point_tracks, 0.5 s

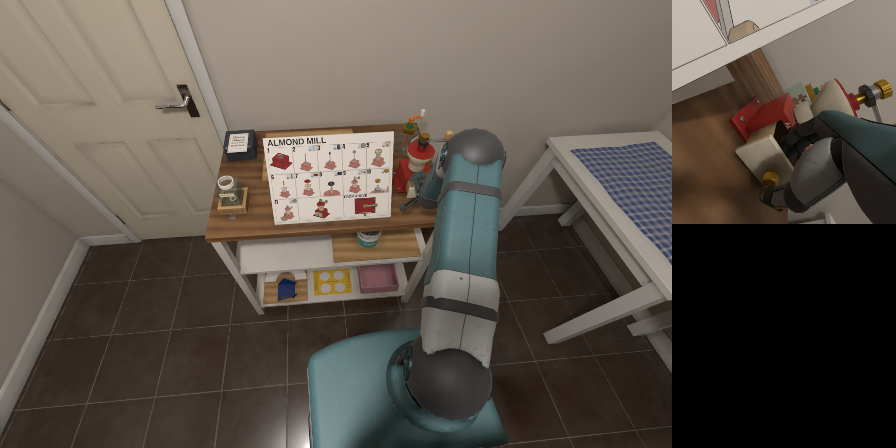R 314 -122 1079, 31 30 90, -9 -94 34, 41, tips 15 18 124, 24 75 125, 6 75 125. Base. Head -7 55. Camera 1707, 0 -58 -82
0: (417.9, 175.7, 0.970)
1: (421.4, 197.5, 1.068)
2: (418.2, 182.7, 1.089)
3: (0.015, 0.018, 0.124)
4: (0.024, 0.075, 0.125)
5: (0.006, 0.075, 0.125)
base: (0.000, 0.000, 0.000)
head: (-0.128, 0.953)

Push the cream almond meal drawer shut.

0: (420.1, 172.5, 0.936)
1: (423.4, 194.8, 1.035)
2: (420.1, 179.6, 1.054)
3: (0.015, 0.019, 0.124)
5: (0.006, 0.074, 0.125)
